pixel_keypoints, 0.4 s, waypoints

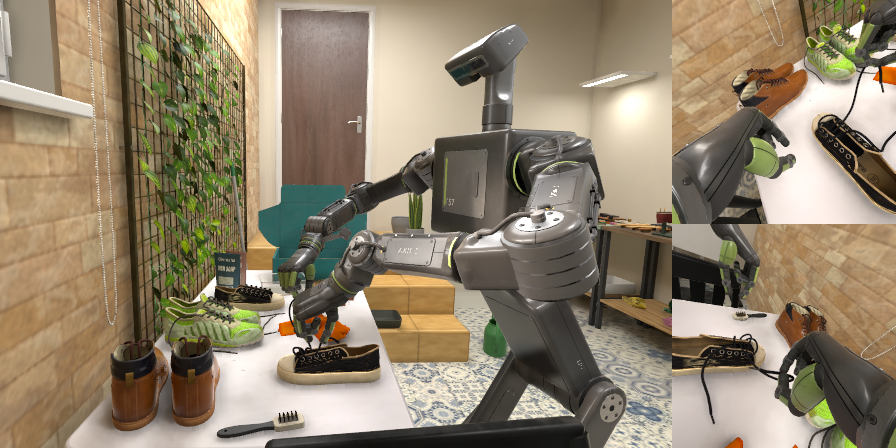R -89 192 1036, 3 99 -14, -57 -10 -81, 0, tips 17 36 106, 20 49 108, 7 44 67, -10 42 59, -22 41 54. L -39 220 812, 1 93 38, 99 3 -11, 5, tips 15 -32 125, 16 -61 126, 6 -43 74, -10 -40 66, -21 -39 60. Base. Camera 467, 2 -99 -13

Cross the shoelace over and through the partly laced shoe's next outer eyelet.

R472535484465607477458605481t501504498i500496496m500500499r500500499l501500499 L477588510486665514473665512t500500500i500500500m500500499r500500500l500500500 B500500500
